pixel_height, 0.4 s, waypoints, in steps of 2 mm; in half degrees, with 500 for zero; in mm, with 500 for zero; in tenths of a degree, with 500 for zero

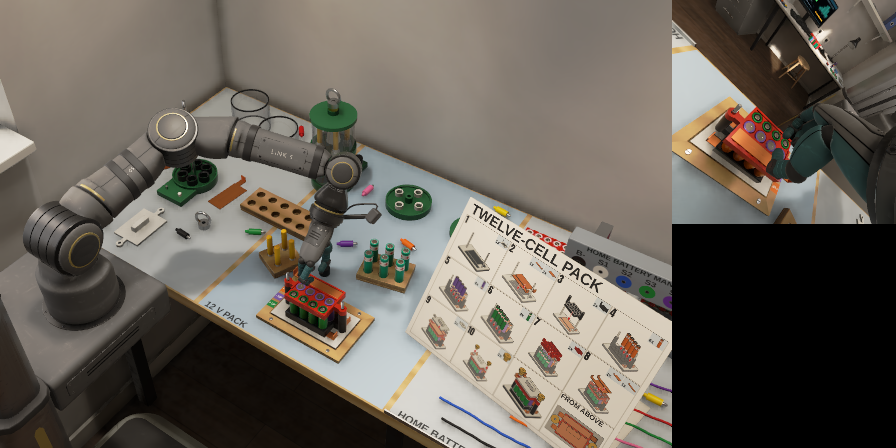R -36 1103 1002, 0 100 2, -59 1 -81, 9, tips 15 24 91, 15 55 91, 5 36 62. Base. Camera 2029, 0 69 72, 100 0 0

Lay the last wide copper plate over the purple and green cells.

R309275472500500500501t500500500i499500500m500500500 B500500500
